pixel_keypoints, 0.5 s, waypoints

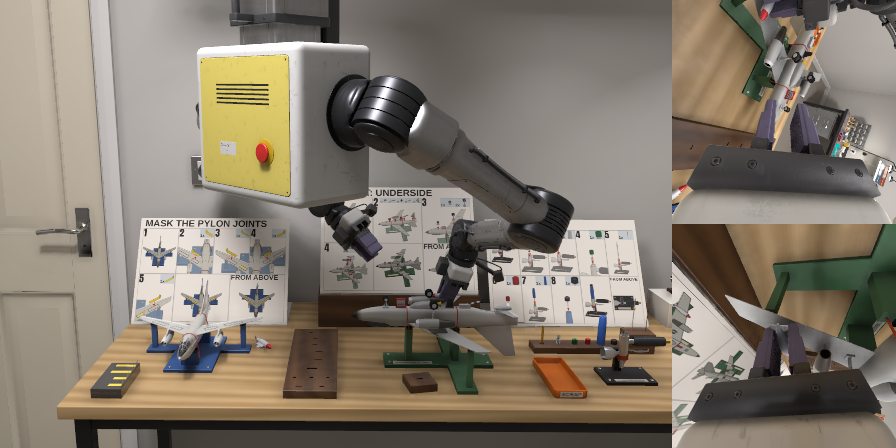R 275 174 1641, -26 85 46, 0 48 -88, 13. L 88 67 1603, 65 72 -25, 27 -52 -81, 21. Base. Camera 643, 0 -98 -21

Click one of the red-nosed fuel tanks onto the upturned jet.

R625544500608600497609607503 L503487500 B500500500
